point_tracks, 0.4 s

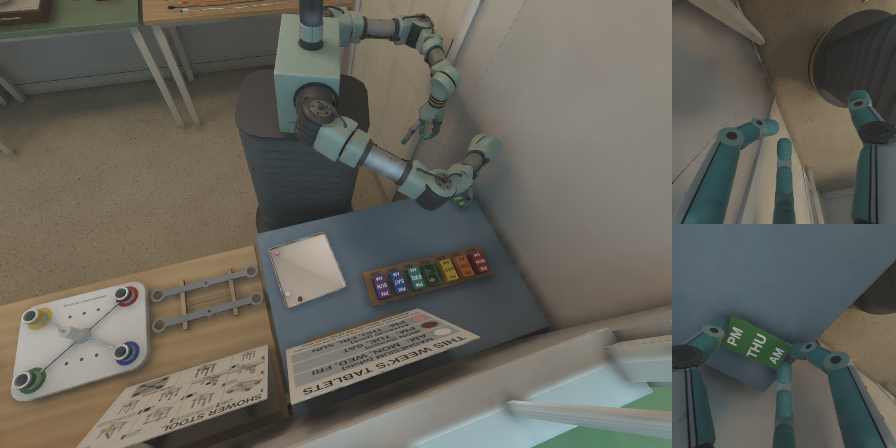R 449 -127 1175, -8 47 88, -42 -82 40, 55, tips 0 -76 146, 14 8 147, -13 8 147. L 333 -345 1187, -7 47 88, -88 39 -28, 61, tips 0 85 146, 13 -8 146, -14 -7 146. Base. Camera 959, 7 -47 -88
0: (466.7, 170.3, 1.070)
1: (458.0, 197.5, 1.160)
2: (446.8, 182.2, 1.190)
3: (0.000, -0.076, 0.146)
4: (0.014, 0.008, 0.147)
5: (-0.013, 0.008, 0.147)
10: (432.2, 108.9, 1.081)
11: (412.7, 136.8, 1.176)
12: (429.6, 130.4, 1.198)
13: (0.000, 0.085, 0.146)
14: (0.013, -0.008, 0.146)
15: (-0.014, -0.007, 0.146)
base: (0.000, 0.000, 0.000)

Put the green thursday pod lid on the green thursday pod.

0: (466.6, 170.3, 1.070)
1: (456.7, 195.8, 1.164)
2: (447.9, 183.8, 1.187)
3: (0.000, -0.050, 0.144)
4: (0.012, 0.006, 0.145)
5: (-0.014, 0.006, 0.145)
10: (432.3, 108.9, 1.081)
11: (412.8, 136.8, 1.176)
12: (429.6, 130.4, 1.198)
14: (0.013, -0.007, 0.146)
